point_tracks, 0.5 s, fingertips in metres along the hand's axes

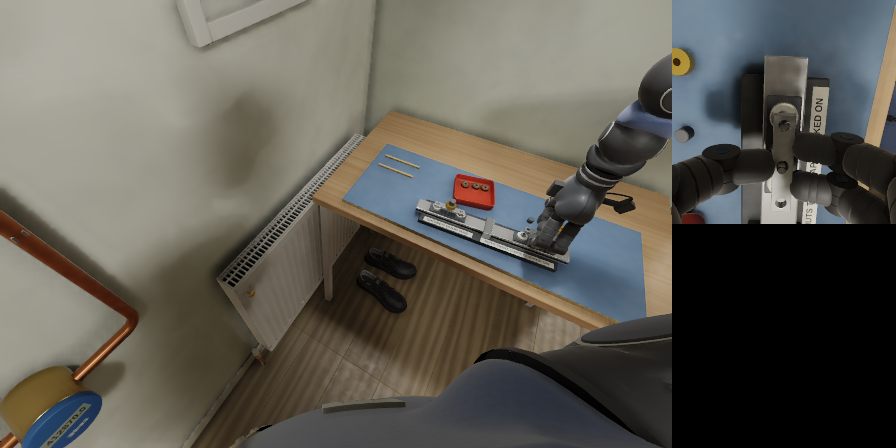R 467 31 666, 0 62 78, -47 69 -55, 10, tips 0 -17 158, 15 14 160, -15 15 159. Base. Camera 606, 1 -62 -78
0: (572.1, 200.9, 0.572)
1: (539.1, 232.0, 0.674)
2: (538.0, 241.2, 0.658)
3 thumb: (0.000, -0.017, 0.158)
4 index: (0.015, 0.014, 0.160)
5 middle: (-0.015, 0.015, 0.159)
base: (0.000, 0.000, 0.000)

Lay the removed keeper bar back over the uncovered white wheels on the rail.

0: (567.7, 205.6, 0.583)
1: (535.7, 236.9, 0.682)
2: (534.9, 243.1, 0.671)
3 thumb: (0.000, -0.010, 0.154)
4 index: (0.015, 0.008, 0.157)
5 middle: (-0.015, 0.009, 0.156)
